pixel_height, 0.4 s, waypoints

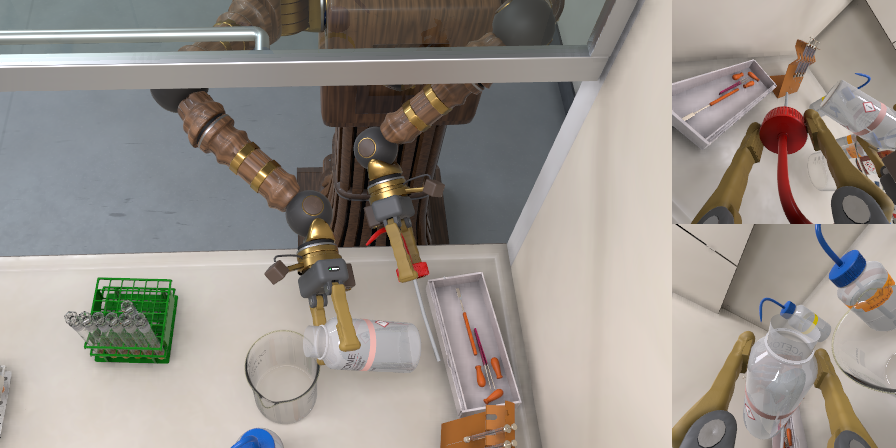R 23 1021 379, 21 17 -96, -36 93 9, 70. L 146 1088 537, 28 38 -88, -37 -81 -46, 49. Camera 1227, 2 87 50, 100 -2 0

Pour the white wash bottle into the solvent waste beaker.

R326349211504503480491 L379285075504550412491
